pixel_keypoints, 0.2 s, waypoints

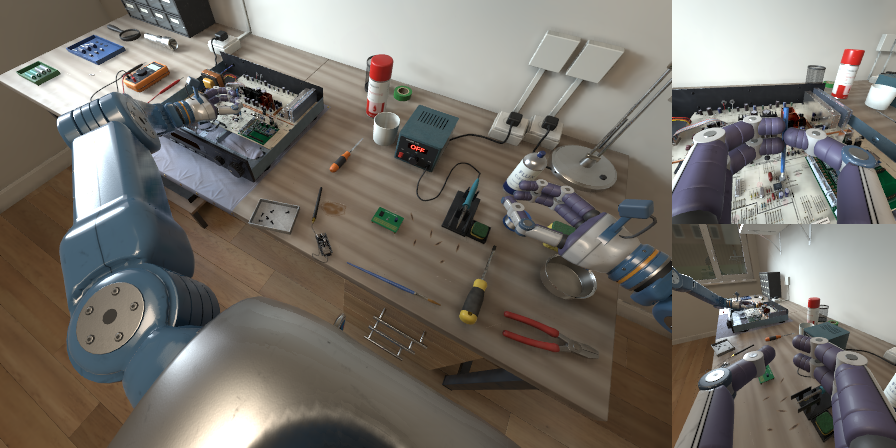R 299 -42 450, -56 -60 57, 82 -49 29, 19, tips 0 -18 145, 12 17 147, -12 18 147. L -287 -371 817, 73 -47 50, 68 63 -39, 0, tips 0 9 130, 12 -7 130, -12 -7 131. Camera 607, -1 -52 -86

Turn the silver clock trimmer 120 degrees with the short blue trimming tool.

R761531501673469499689451502t500499500i500501499m500501500 L366334492403314503399310501t500478482i500520485m500521484
